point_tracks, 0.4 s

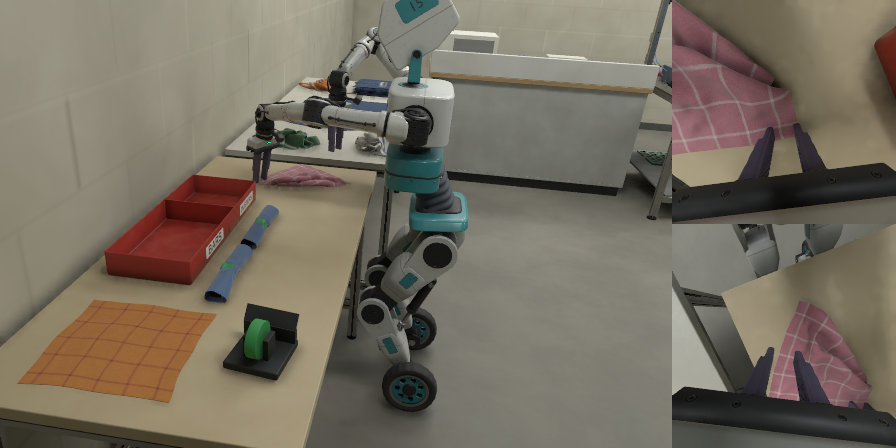R -4 -297 2203, -5 91 41, -60 30 -74, 35. L -287 -175 2150, -16 86 49, -60 31 -74, 34. Base. Camera 770, 5 -91 -42
0: (335.7, 115.6, 2.153)
1: (338.3, 144.8, 2.223)
2: (329.7, 147.7, 2.182)
10: (262.1, 147.4, 2.092)
11: (253.9, 178.5, 2.130)
12: (263.9, 174.9, 2.170)
base: (0.000, 0.000, 0.000)

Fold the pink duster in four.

0: (332.5, 116.6, 2.161)
1: (335.0, 145.5, 2.232)
2: (326.4, 148.5, 2.192)
10: (262.2, 147.6, 2.093)
11: (254.5, 178.6, 2.133)
12: (263.6, 175.3, 2.170)
